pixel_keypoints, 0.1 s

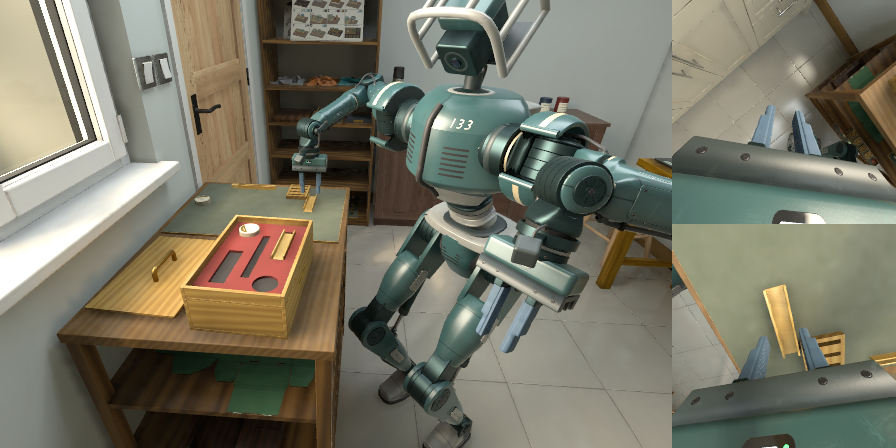R -87 -119 1268, -1 88 48, -100 -5 8, 42. L 213 145 488, -29 91 28, -56 -40 73, 26. Base. Camera 578, 1 -87 -49

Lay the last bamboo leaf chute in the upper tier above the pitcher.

R473405504483456505465454505 L699542500 B500500500
